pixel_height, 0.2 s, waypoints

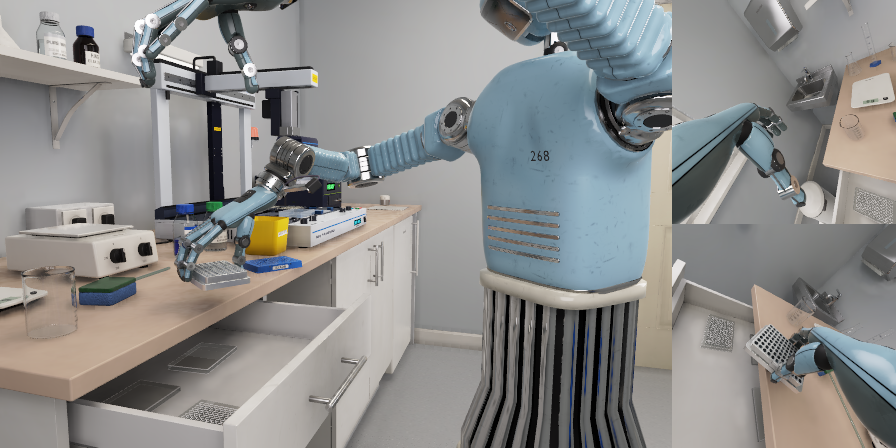R -192 191 911, 8 99 13, -81 13 -57, 78, tips 26 82 125, 25 177 113, 6 177 115, -12 174 111, -29 167 91. L -174 -110 662, 0 100 0, 89 0 45, 108, tips 16 -23 126, 25 -155 127, 6 -155 127, -11 -156 122, -28 -156 103. Camera 392, 0 12 99, 100 0 0

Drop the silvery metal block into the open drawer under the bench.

R241267202499483500485t500514495i500492505m501493503r500497502l500500501 L201078502500500500500
